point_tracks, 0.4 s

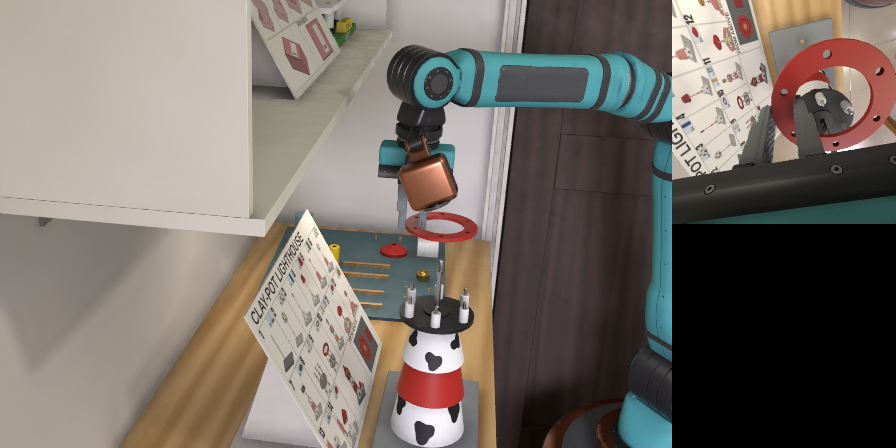R 119 -6 1279, -3 93 37, 99 8 -12, 20. Camera 1557, 3 -93 -37
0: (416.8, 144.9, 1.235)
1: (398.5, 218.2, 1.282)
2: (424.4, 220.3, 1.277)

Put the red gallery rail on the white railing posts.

0: (415.5, 164.3, 1.161)
1: (403.1, 241.9, 1.207)
2: (416.7, 243.2, 1.204)
